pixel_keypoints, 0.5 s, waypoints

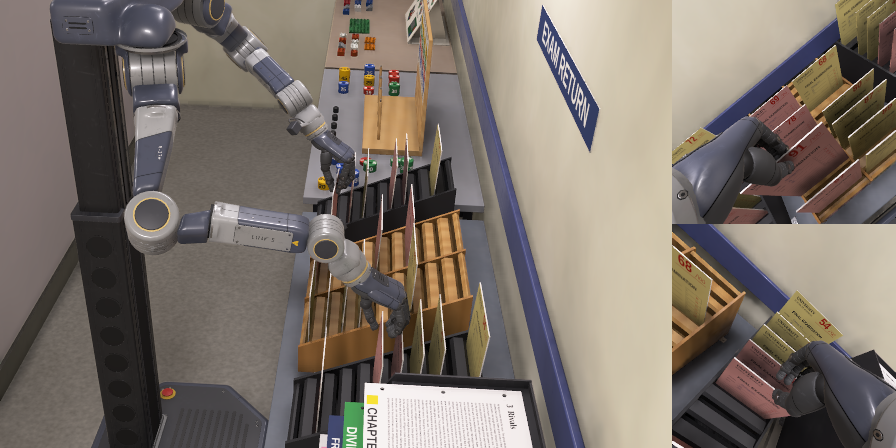R 89 192 1580, -3 85 53, 100 0 6, 13, tips 15 33 124, 21 61 125, 4 61 125, -13 62 122, -28 63 109. L 0 -89 1999, -4 90 43, -97 -13 18, 0, tips 15 -39 125, 21 -53 126, 4 -52 124, -12 -49 122, -27 -49 109. Base. Camera 2014, 3 -85 -53

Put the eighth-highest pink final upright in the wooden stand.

R549571500537647501552647500t500500500i500500500m500500500r500501500l500499500 L501378499495447499503449499t500489497i499508497m501501500r500501499l500499500 B500500500
